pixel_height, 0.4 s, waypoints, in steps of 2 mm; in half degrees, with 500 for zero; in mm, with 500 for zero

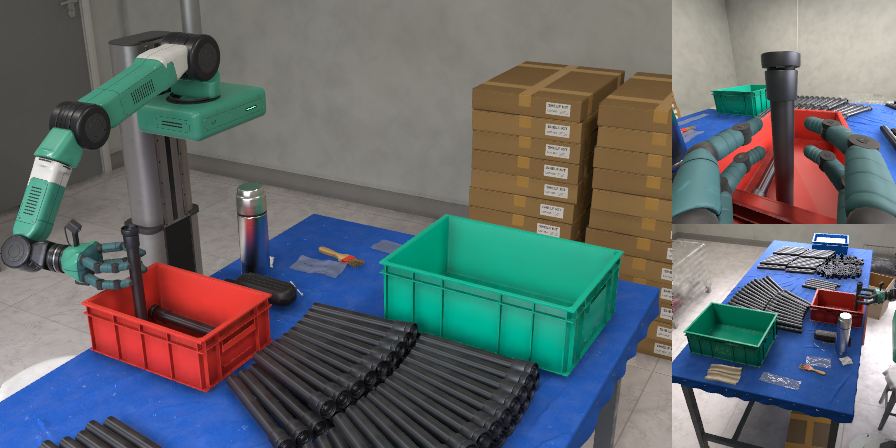R -432 733 1545, 96 2 -27, -27 0 -96, 45, tips 19 -31 146, 18 31 146, -18 31 146, -18 -30 146. Camera 1642, -1 39 92, 100 3 0

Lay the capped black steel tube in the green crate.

R131266454500499498493t500504500i500496500m500495500r500504500
